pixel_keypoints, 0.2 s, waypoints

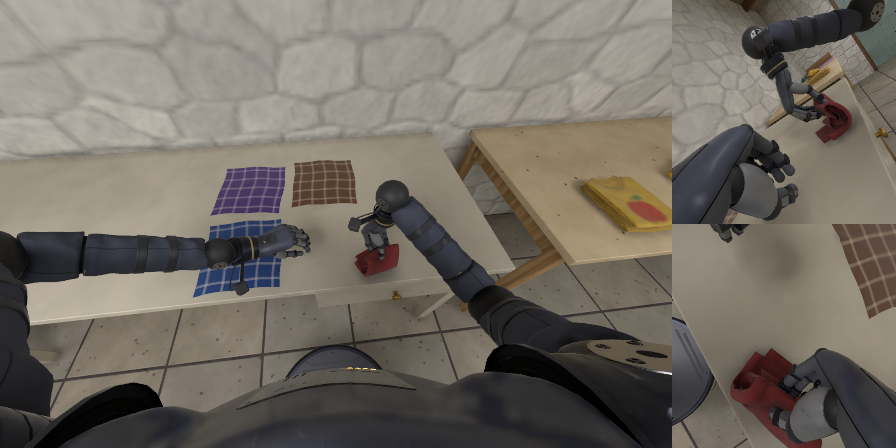R 127 90 661, 31 87 39, -44 -23 87, 8, tips 16 36 124, 21 59 126, 4 59 125, -12 55 122, -27 56 109. L -96 78 653, 48 31 82, -77 60 23, 8, tips 15 -35 124, 21 -58 125, 4 -59 126, -12 -59 122, -28 -61 109. Base. Head -5 55. Camera 1454, 0 -57 -82

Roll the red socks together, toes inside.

R525489528541541523537539511t500512496i499493497m500497499r500499500l500501500 L437523500462543502471533498t500500500i500500500m500500500r500500500l499499500 B500500500
